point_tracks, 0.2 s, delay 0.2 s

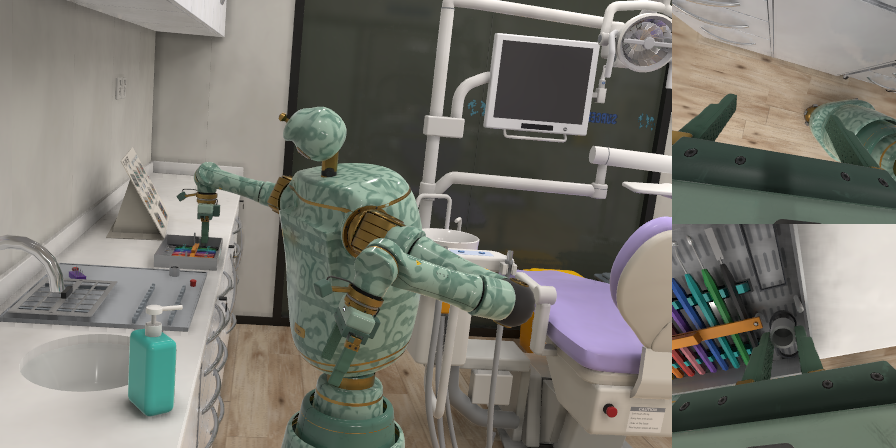R -433 47 2445, -8 98 20, -9 -20 97, 28. L -8 259 1359, -42 90 14, -13 -20 97, 110. Base. Camera 600, 9 -98 -19
0: (205.4, 201.5, 2.422)
1: (203.3, 238.9, 2.422)
2: (204.5, 235.7, 2.469)
10: (358.4, 306.3, 1.343)
11: (326.8, 350.9, 1.422)
12: (335.4, 378.6, 1.296)
base: (0.000, 0.000, 0.000)

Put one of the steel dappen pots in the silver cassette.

0: (205.2, 205.5, 2.425)
1: (203.3, 241.8, 2.438)
2: (203.8, 240.5, 2.458)
10: (358.4, 306.4, 1.343)
11: (326.8, 351.0, 1.422)
12: (335.3, 378.7, 1.296)
